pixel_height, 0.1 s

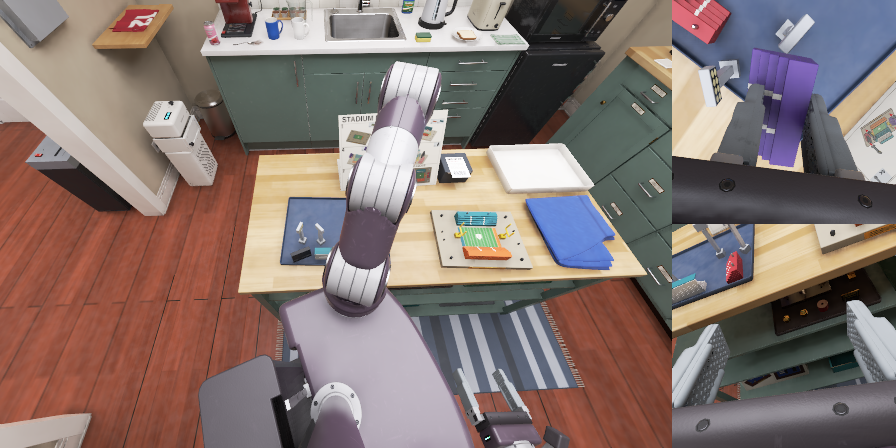R 329 661 -9, -7 39 92, 98 19 -1, 94. L 136 686 524, -16 98 -8, -51 -2 86, 32. Base. Head 67 60. Camera 854, 0 86 51, 100 0 0

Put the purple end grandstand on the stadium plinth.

R479376193500500500500 L389199167499478499490 B500500500 E499500
